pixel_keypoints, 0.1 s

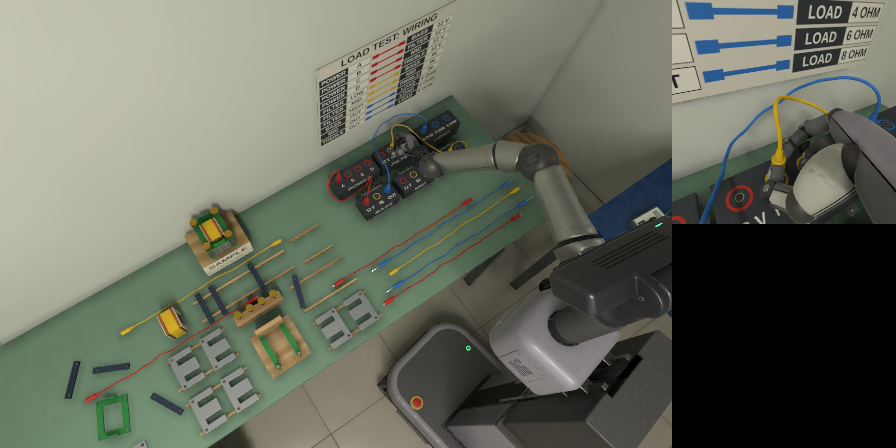R 171 -241 1468, -68 7 73, 32 -87 38, 1, tips 15 29 90, 16 48 92, 6 38 52, -8 37 46. Base. Camera 1329, 1 -40 -92

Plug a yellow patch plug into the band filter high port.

R583375508552388509553384507t502518490i502483488m500500500r500500500 B500500500
